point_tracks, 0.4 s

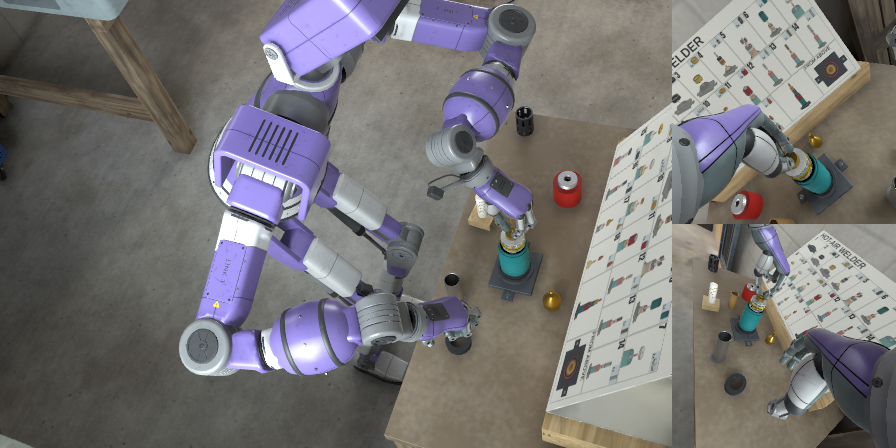R 202 194 1452, 24 52 82, 89 -46 3, 58, tips 15 10 124, 24 84 126, 6 83 125, -10 40 66. L 335 7 1543, 26 53 81, -83 -30 47, 6, tips 16 -37 124, 24 -57 126, 6 -57 126, -10 -41 66. Base. Camera 1527, -23 -52 -82
0: (438.4, 301.4, 1.354)
1: (428.1, 340.8, 1.451)
2: (466.8, 320.7, 1.453)
3: (0.015, 0.010, 0.124)
4: (0.024, 0.084, 0.126)
5: (0.006, 0.083, 0.125)
6: (-0.010, 0.040, 0.066)
10: (504.6, 191.8, 1.446)
11: (504.1, 224.8, 1.549)
12: (516.8, 228.9, 1.537)
13: (0.016, -0.037, 0.124)
14: (0.024, -0.057, 0.126)
15: (0.006, -0.057, 0.126)
16: (-0.010, -0.041, 0.066)
base: (0.000, 0.000, 0.000)

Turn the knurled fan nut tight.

0: (438.5, 301.6, 1.354)
1: (428.1, 341.0, 1.451)
2: (466.8, 320.9, 1.453)
6: (-0.010, 0.040, 0.065)
10: (505.8, 195.2, 1.456)
11: (505.9, 226.5, 1.561)
12: (516.3, 233.5, 1.546)
13: (0.014, -0.037, 0.124)
15: (0.007, -0.058, 0.126)
